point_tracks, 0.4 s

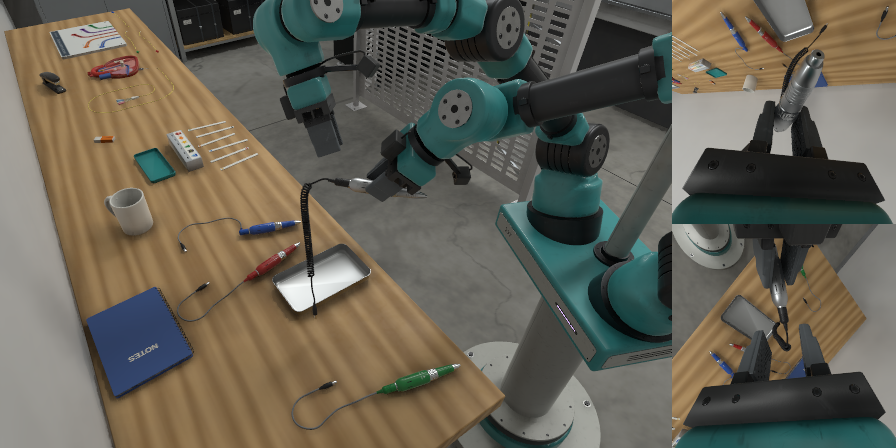R -12 -130 731, 32 89 33, -9 38 -92, 36. L 72 -66 749, -60 49 63, -10 74 -67, 23. Camera 783, -1 -74 -67
0: (301.9, 68.9, 0.691)
1: (329.3, 139.2, 0.757)
2: (325.8, 146.6, 0.705)
10: (431.3, 139.8, 0.673)
11: (377.6, 192.2, 0.734)
12: (378.6, 174.7, 0.763)

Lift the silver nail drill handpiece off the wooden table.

0: (302.0, 68.9, 0.691)
1: (329.3, 139.2, 0.757)
2: (325.8, 146.6, 0.705)
10: (438.6, 126.4, 0.659)
11: (382.3, 173.5, 0.730)
12: (383.3, 165.3, 0.744)
